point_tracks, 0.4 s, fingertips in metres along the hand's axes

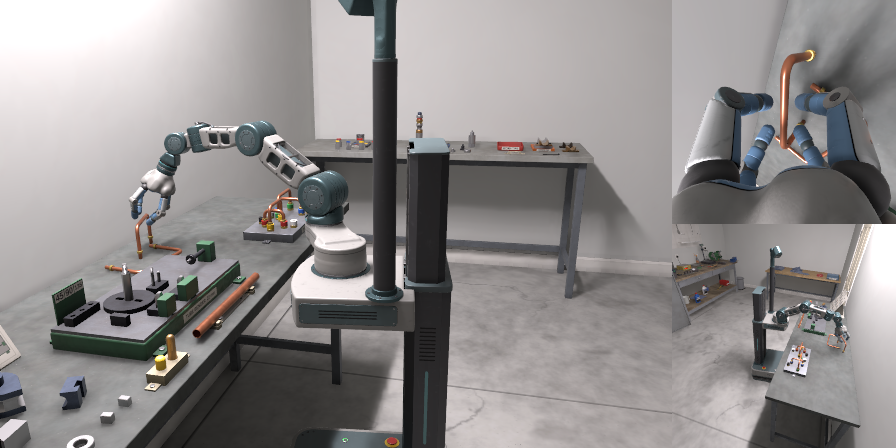R -618 -28 1797, -47 86 20, 70 50 -50, 47, tips 0 -33 158, 33 0 158, 0 33 157, -33 0 158. Base. Camera 606, -2 -96 -29
0: (158.8, 181.8, 1.773)
1: (138.2, 209.2, 1.814)
2: (149.2, 219.4, 1.780)
3 thumb: (0.000, -0.033, 0.158)
4 index: (0.033, 0.000, 0.158)
5 middle: (0.000, 0.033, 0.157)
6 ring: (-0.033, 0.000, 0.158)
base: (0.000, 0.000, 0.000)

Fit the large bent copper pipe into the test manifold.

0: (154.0, 182.9, 1.772)
1: (136.9, 212.4, 1.816)
2: (148.3, 221.3, 1.782)
5 middle: (0.000, 0.033, 0.158)
